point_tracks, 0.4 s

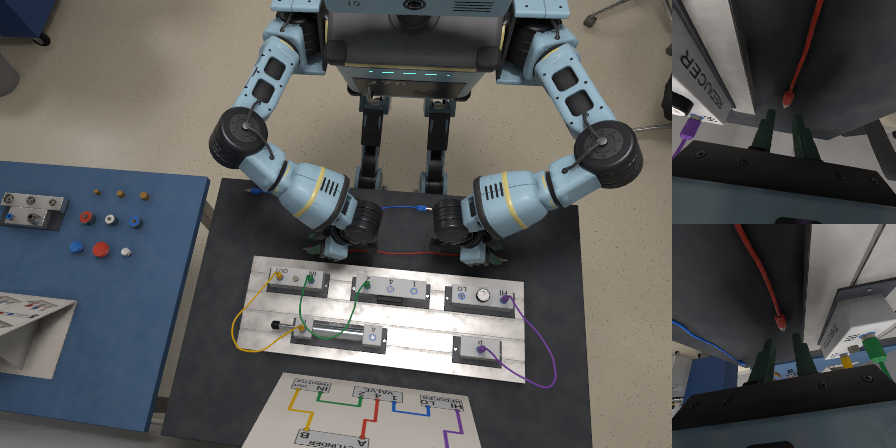R -55 49 1181, -55 26 79, -8 93 -36, 25. L 377 70 1132, 67 37 64, 17 -92 35, 25. Base. Camera 1154, -9 -37 -92
0: (339.9, 231.1, 1.086)
1: (313.6, 234.5, 1.189)
2: (311.8, 251.7, 1.173)
10: (469.9, 234.6, 1.055)
11: (495.4, 243.9, 1.140)
12: (494.4, 261.8, 1.124)
base: (0.000, 0.000, 0.000)

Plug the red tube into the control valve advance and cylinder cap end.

0: (339.9, 231.6, 1.087)
1: (313.7, 234.9, 1.191)
2: (312.0, 252.2, 1.175)
10: (469.8, 234.9, 1.057)
11: (495.2, 244.1, 1.142)
12: (494.2, 262.0, 1.126)
